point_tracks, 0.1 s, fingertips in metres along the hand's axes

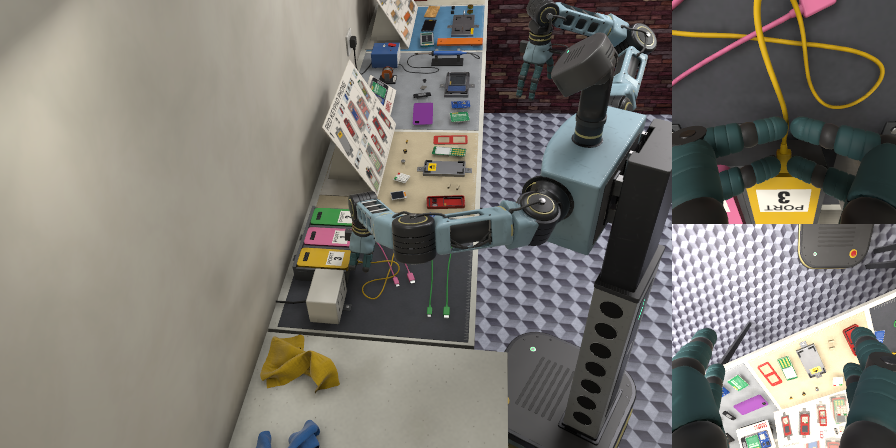R 575 -405 1853, 11 74 66, -59 58 -56, 112, tips 19 -66 131, 19 66 131, -19 66 131, -19 -66 131. L 74 114 1798, 1 73 68, -21 67 -72, 1, tips 19 12 107, 19 -5 106, -19 -10 107, -19 10 107. Base. Camera 1321, -11 -74 -66
0: (538.2, 44.3, 1.774)
1: (543.3, 72.5, 1.890)
2: (524.3, 93.5, 1.817)
3 thumb: (0.019, -0.066, 0.131)
4 index: (0.019, 0.066, 0.131)
5 middle: (-0.019, 0.066, 0.131)
6 ring: (-0.019, -0.066, 0.131)
10: (362.0, 232.6, 1.716)
11: (360.7, 266.3, 1.790)
12: (362.0, 261.0, 1.805)
13 thumb: (0.019, 0.012, 0.107)
14 index: (0.019, -0.005, 0.106)
15 middle: (-0.019, -0.010, 0.107)
16 ring: (-0.019, 0.010, 0.107)
base: (0.000, 0.000, 0.000)

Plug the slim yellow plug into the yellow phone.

0: (538.0, 44.3, 1.774)
1: (543.2, 72.5, 1.890)
2: (524.2, 93.6, 1.817)
10: (361.7, 232.8, 1.717)
11: (359.8, 269.1, 1.784)
12: (362.4, 258.7, 1.813)
13 thumb: (0.019, 0.018, 0.110)
14 index: (0.019, -0.019, 0.109)
15 middle: (-0.019, -0.019, 0.110)
16 ring: (-0.019, 0.018, 0.109)
